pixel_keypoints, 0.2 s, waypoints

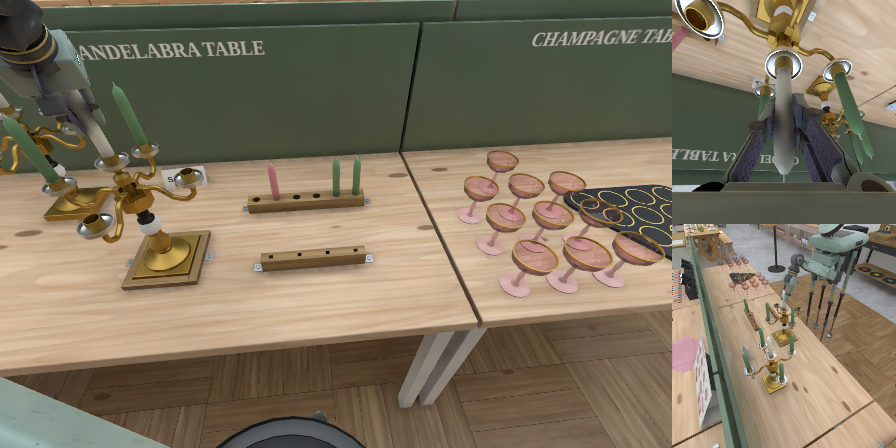R -428 -183 523, -26 28 93, -88 33 -34, 20. Base. Camera 1353, 0 -71 -70

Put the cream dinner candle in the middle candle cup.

R211273517261346508248350522 B500500500
